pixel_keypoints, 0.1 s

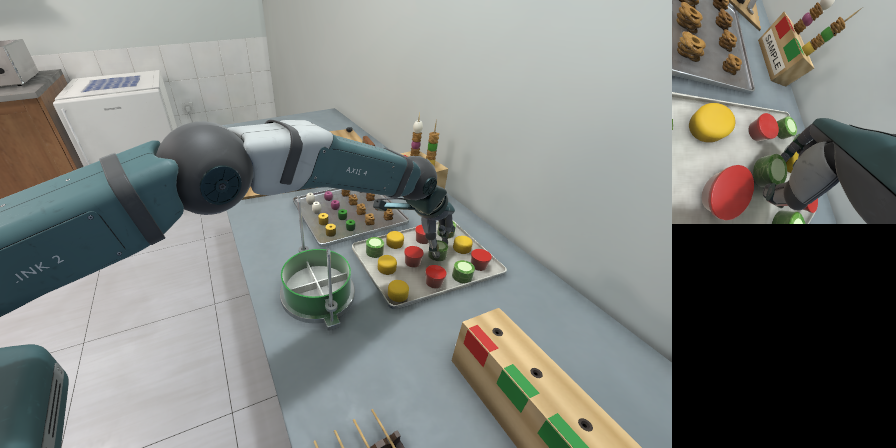R 233 48 776, 21 88 43, 58 -47 67, 21, tips 15 21 124, 15 71 126, 7 43 72. Base. Camera 1382, -2 -81 -58

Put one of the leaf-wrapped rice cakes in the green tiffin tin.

R598457500600535507605526493t500505499i500496499m500500498 B500500500
